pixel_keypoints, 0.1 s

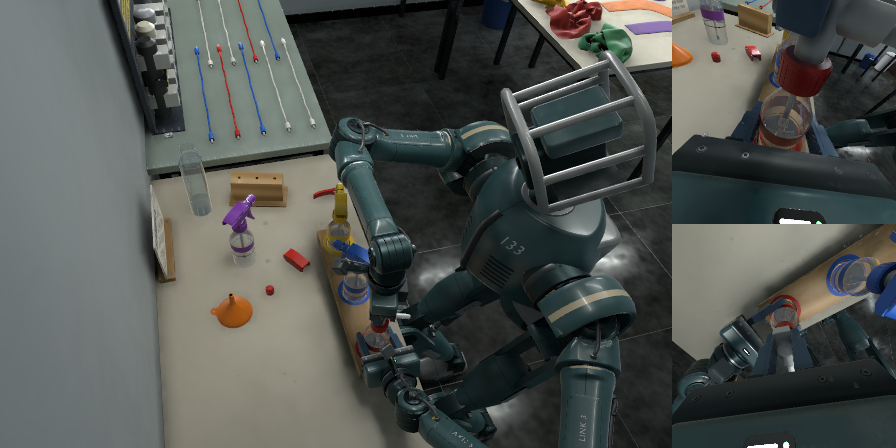R 83 181 1021, -4 63 78, 4 -78 63, 20. L 85 244 1109, -27 -47 84, 96 -17 21, 56. Base. Camera 1087, 4 -63 -78

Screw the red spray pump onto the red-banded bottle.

R548583504538637509543626496 L557723500552659500522670501
